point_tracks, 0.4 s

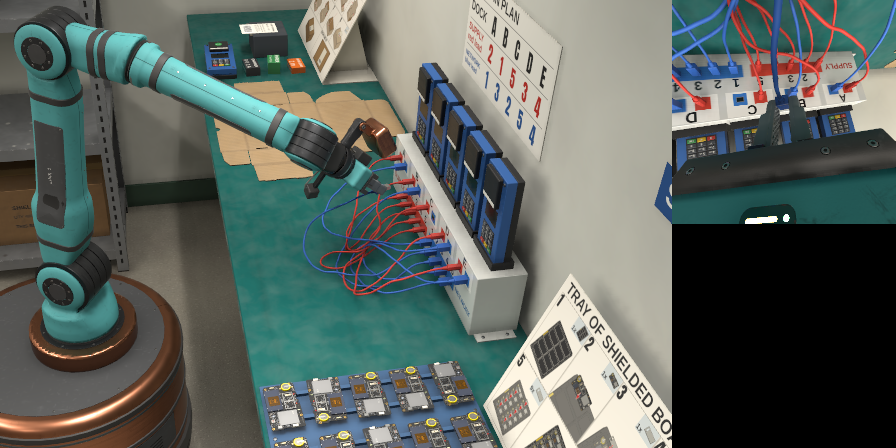R 87 -79 1762, 60 32 73, -55 -50 67, 14. Base. Camera 1098, 3 -82 -57
0: (342.4, 163.9, 1.675)
1: (380.9, 189.1, 1.751)
2: (371.6, 181.5, 1.774)
base: (0.000, 0.000, 0.000)

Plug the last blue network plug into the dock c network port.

0: (368.5, 183.2, 1.681)
1: (409.0, 212.7, 1.740)
2: (405.7, 207.4, 1.756)
